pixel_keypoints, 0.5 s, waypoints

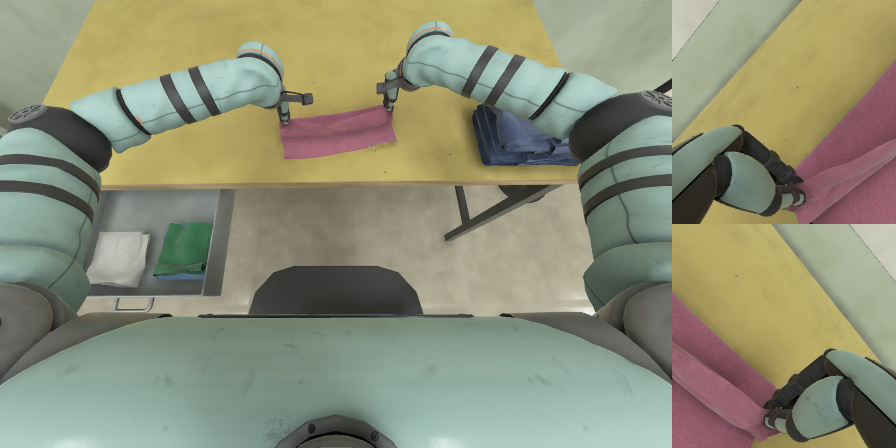R 137 -311 590, 1 39 92, -14 -91 39, 0, tips 13 32 105, 18 41 105, 4 38 105. L -129 -270 578, 1 38 92, 14 91 -38, 0, tips 13 -31 105, 18 -41 105, 3 -38 105. Base. Head 0 63. Camera 1321, 0 -32 -95

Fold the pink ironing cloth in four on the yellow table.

R562214461552299470550291470t505534481i496477486m501489493 L432237462446321468446310473t505463479i496524486m502511493 B500500500 E500499
